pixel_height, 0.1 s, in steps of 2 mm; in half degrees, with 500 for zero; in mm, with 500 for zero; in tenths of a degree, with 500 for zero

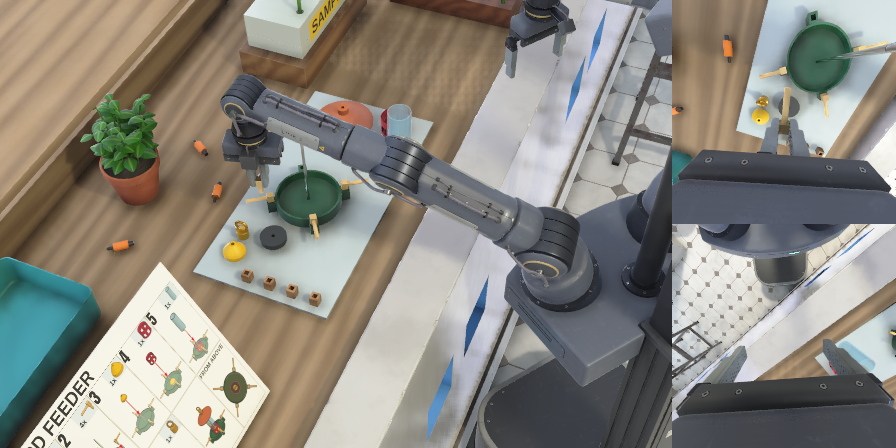R 333 1268 1482, 0 100 0, -87 0 -50, 110. L -238 1368 1270, 0 100 1, 99 0 -16, 13. Base. Camera 2536, -5 77 64, 100 6 0

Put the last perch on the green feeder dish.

R533059634500500500500 L268160583501491500495 B500500500
